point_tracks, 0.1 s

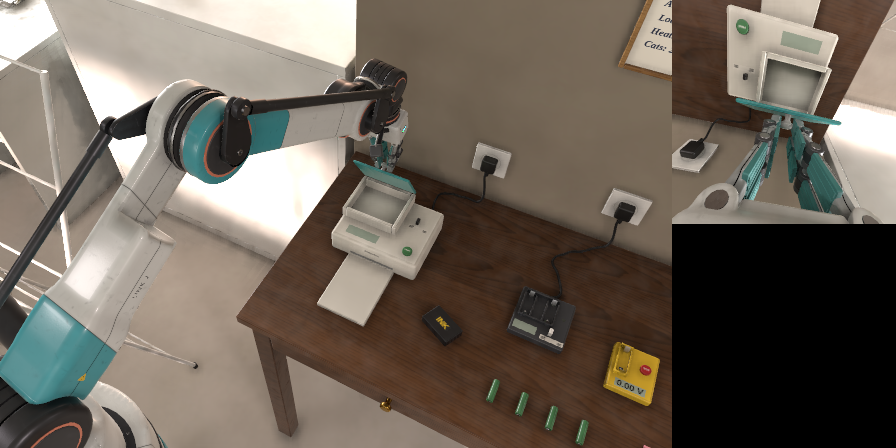R 117 -152 1320, 11 46 88, -88 -36 30, 17. Camera 1932, -1 -62 -78
0: (384.3, 124.0, 1.214)
1: (393.8, 158.9, 1.315)
2: (378.9, 153.5, 1.326)

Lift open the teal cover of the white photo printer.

0: (391.5, 112.1, 1.229)
1: (399.6, 146.9, 1.330)
2: (386.7, 142.3, 1.340)
